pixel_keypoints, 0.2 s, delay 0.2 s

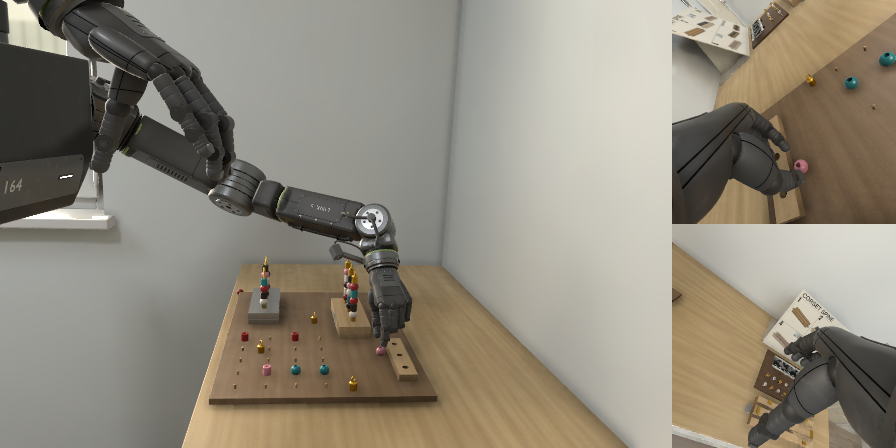R -138 -48 414, -4 98 20, 100 5 -8, 81, tips 13 -10 103, 18 89 104, 3 90 105, -11 90 102, -24 88 86. L 78 196 916, -5 98 20, -25 -20 95, 14, tips 12 -20 105, 13 -58 105, 6 -37 62, -8 -34 55, -18 -33 50. Base. Camera 416, 3 -98 -20

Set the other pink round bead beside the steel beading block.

R321168501265404501388413501t500500500i500500500 L548571502541664499547674505t500500500i500500500m500500500r500500500l500500500 B500500500
